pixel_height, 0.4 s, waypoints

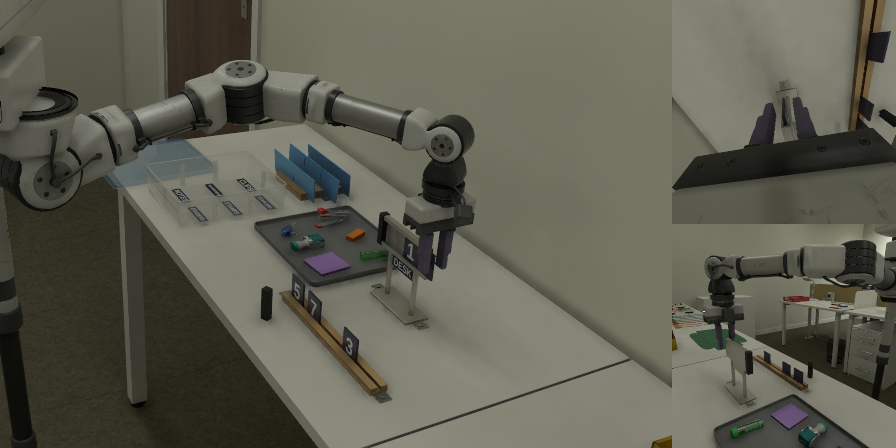R 211 711 1298, 0 100 0, -87 0 -50, 25. Camera 846, 3 45 89, 100 -7 0

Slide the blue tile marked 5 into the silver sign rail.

R436265137500500500501
